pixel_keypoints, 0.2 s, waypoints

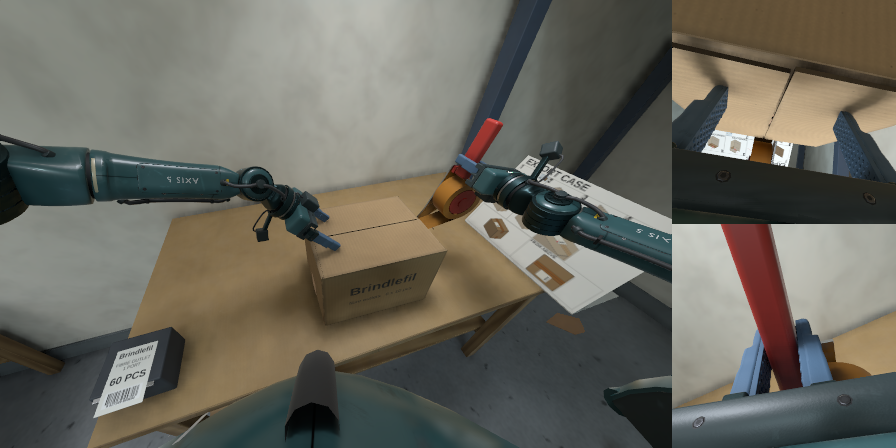R 311 -151 534, -25 -64 73, 94 2 34, 22. L -18 16 545, 66 43 62, -27 -64 72, 93. Base. Head -4 41. Camera 599, 0 -75 -66

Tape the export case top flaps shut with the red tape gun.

R671428465625390476632392464 L453475506485488509498537499 B500500500
